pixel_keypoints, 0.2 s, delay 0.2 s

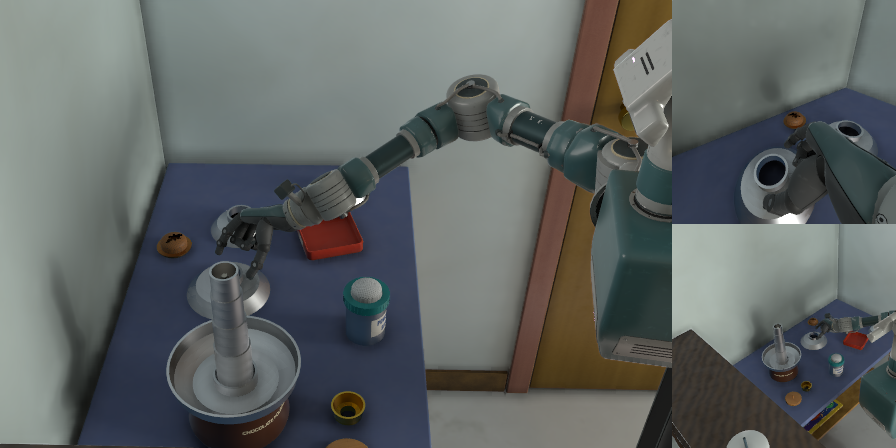R -185 66 1493, -49 86 9, -70 -46 55, 51, tips 15 2 124, 15 91 125, 6 44 74, -10 41 66, -21 39 60. Base. Camera 1051, 0 -78 -63

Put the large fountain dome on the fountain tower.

R426483501408582500382551502t500500500i500500500m500500500r500500499l500500500 B500500500
